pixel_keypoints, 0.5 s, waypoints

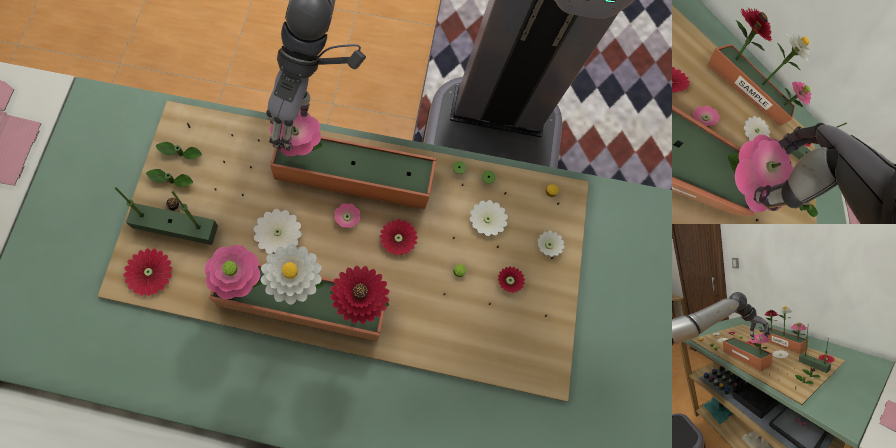R -72 -166 1024, 1 33 94, -46 84 -29, 56, tips 12 5 105, 20 74 105, 5 74 105, -9 35 50. Base. Camera 1859, -1 -32 -95

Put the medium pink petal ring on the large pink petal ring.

R452298500470325502445385498t500494500i500506500m500506500r500500500
